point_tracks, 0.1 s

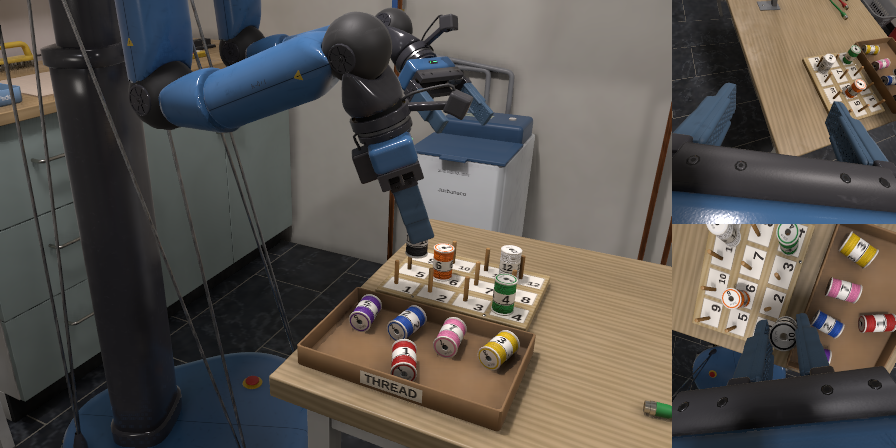R 100 1 756, 35 86 38, 0 41 -91, 27. L 205 -172 1008, 48 77 -42, -81 21 -55, 94. Base. Camera 1226, 0 -92 -40
0: (386.1, 134.4, 0.710)
1: (414.9, 216.5, 0.777)
2: (419.5, 232.2, 0.735)
10: (421.5, 68.0, 1.058)
11: (435.8, 121.5, 0.977)
12: (485.1, 113.3, 1.039)
base: (0.000, 0.000, 0.000)

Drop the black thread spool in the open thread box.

0: (365.2, 155.9, 0.685)
1: (398.7, 247.0, 0.733)
2: (397.2, 254.5, 0.714)
10: (421.6, 68.1, 1.058)
11: (436.0, 121.6, 0.977)
12: (485.2, 113.5, 1.039)
